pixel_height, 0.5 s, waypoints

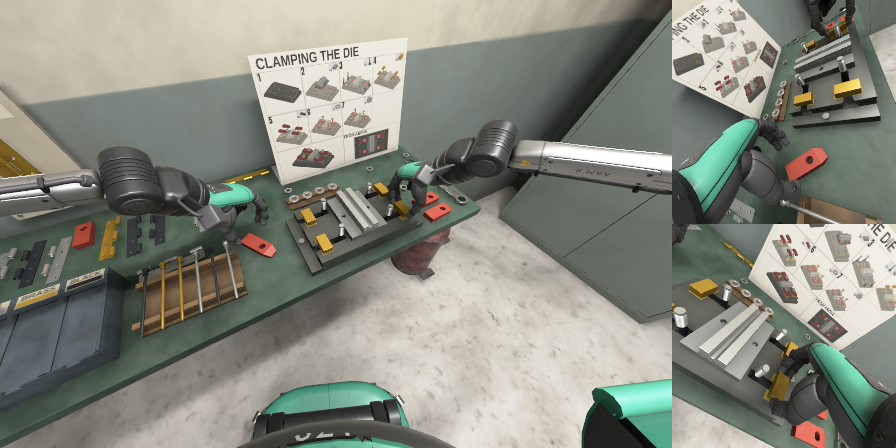R 161 369 370, -1 100 -2, -48 1 88, 35, tips 15 21 124, 23 70 125, 6 70 125, -10 43 56, -22 42 51. L -178 369 296, -1 100 1, -49 0 -87, 53, tips 15 -13 124, 24 -81 125, 7 -81 125, -10 -40 66, -21 -40 60. Base. Camera 428, 1 76 65, 100 -1 0

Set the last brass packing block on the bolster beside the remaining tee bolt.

R401207051499499501485t502523494i499488497m500488496r500499500l501499501 L248228059500500500499t500500500i500500500m500500500r500500500l500500500 B500500500
